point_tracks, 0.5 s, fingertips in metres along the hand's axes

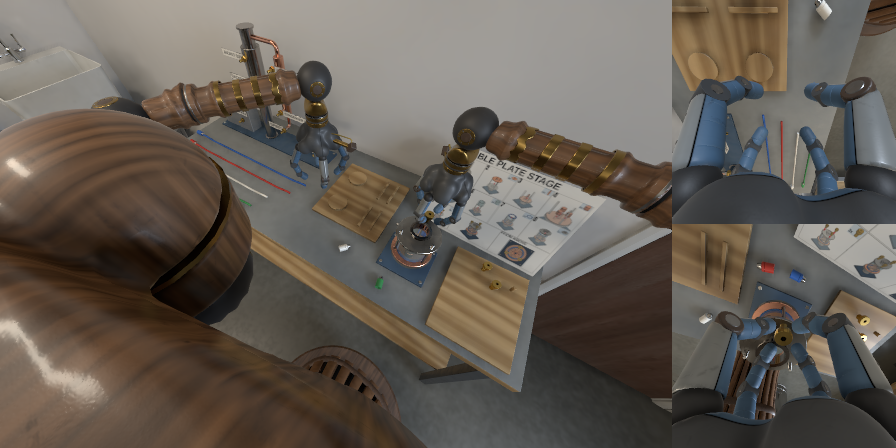R 283 -32 730, 0 57 82, 56 68 -47, 39, tips 0 -30 179, 29 0 178, 0 29 178, -30 0 179. L -49 -169 799, 0 57 82, 21 80 -56, 84, tips 0 52 179, 52 0 179, 0 -52 179, -52 0 179. Camera 1610, 0 -57 -82
0: (444.6, 183.9, 0.631)
1: (422.5, 205.8, 0.744)
2: (437.3, 218.9, 0.716)
3 thumb: (0.000, -0.030, 0.179)
4 index: (0.029, 0.000, 0.178)
5 middle: (0.000, 0.029, 0.178)
6 ring: (-0.030, 0.000, 0.179)
10: (317.7, 140.1, 0.701)
11: (322.9, 182.6, 0.770)
12: (317.2, 160.8, 0.828)
13 thumb: (0.000, 0.052, 0.179)
14 index: (0.052, 0.000, 0.179)
15 middle: (0.000, -0.052, 0.179)
16 ring: (-0.052, 0.000, 0.179)

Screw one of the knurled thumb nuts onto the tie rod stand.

0: (444.4, 183.8, 0.632)
1: (424.1, 207.3, 0.741)
2: (435.3, 217.2, 0.719)
3 thumb: (0.000, -0.020, 0.179)
4 index: (0.021, 0.000, 0.178)
5 middle: (0.000, 0.020, 0.178)
6 ring: (-0.020, 0.000, 0.179)
10: (317.7, 140.2, 0.701)
11: (322.9, 182.8, 0.770)
12: (317.2, 160.9, 0.828)
